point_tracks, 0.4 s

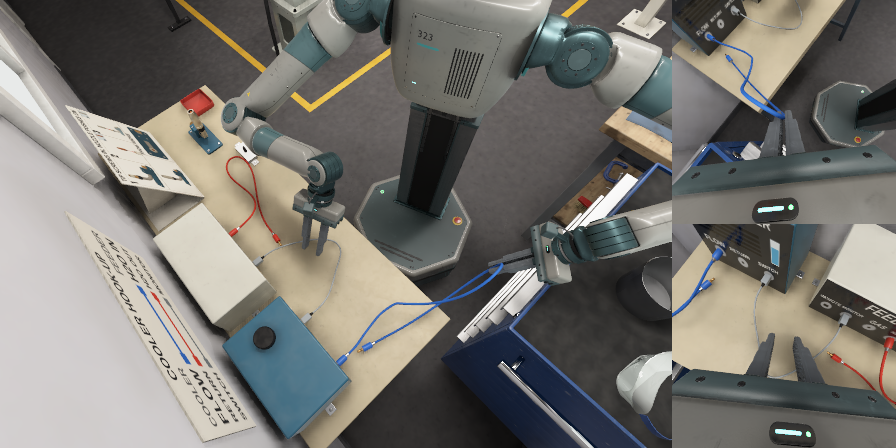R -67 66 1001, -15 76 63, -88 -40 27, 35. L 404 111 891, -49 33 81, 10 -90 42, 6. Base. Camera 1862, -7 -43 -90
0: (316.6, 213.4, 0.925)
1: (319.9, 250.3, 0.993)
2: (303.4, 242.4, 1.008)
10: (539.9, 254.8, 0.793)
11: (494.0, 262.0, 0.896)
12: (495.0, 271.7, 0.885)
base: (0.000, 0.000, 0.000)

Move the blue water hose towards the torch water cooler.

0: (316.6, 213.4, 0.925)
1: (319.9, 250.4, 0.993)
2: (303.4, 242.4, 1.008)
10: (539.5, 254.6, 0.804)
11: (494.6, 263.3, 0.905)
12: (495.5, 270.8, 0.897)
